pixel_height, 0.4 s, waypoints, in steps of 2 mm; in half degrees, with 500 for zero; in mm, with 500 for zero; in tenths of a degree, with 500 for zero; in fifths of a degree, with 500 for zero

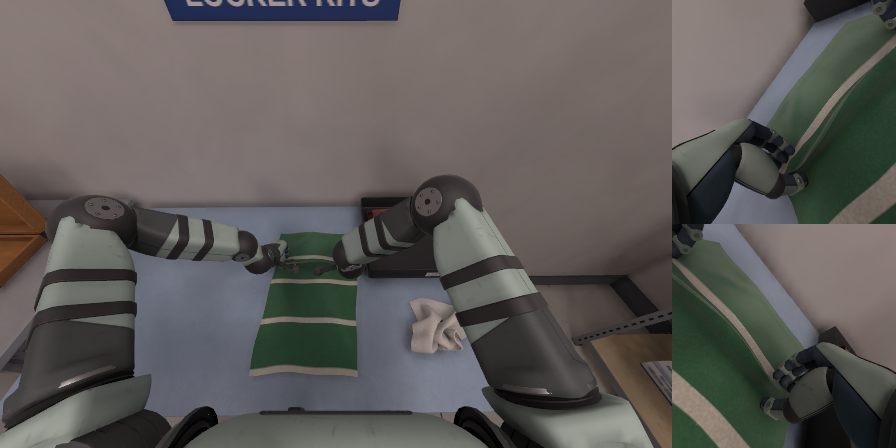R 26 653 378, -1 100 3, 4 -3 100, 24, tips 12 16 104, 18 53 105, 4 53 105, -10 52 102. L -173 652 390, 0 100 4, -4 4 -100, 25, tips 12 -15 105, 18 -53 106, 3 -52 106, -11 -51 102. Base. Head 0 50. Camera 1467, 0 77 64, 100 0 0

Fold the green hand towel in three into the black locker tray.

R343263406500500500486t500507500i500491500m500492500r500491500 L283259406500500500483t500491500i500510500m500509500r500508500 B500500500
